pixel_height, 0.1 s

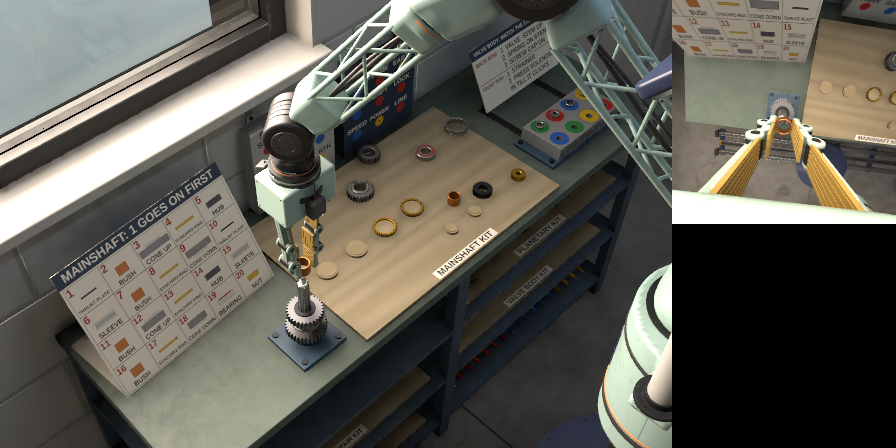R -90 1275 1079, 0 100 1, 73 -1 68, 29. Camera 1531, -1 74 68, 100 2 0

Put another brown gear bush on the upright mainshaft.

R301263250499500500491
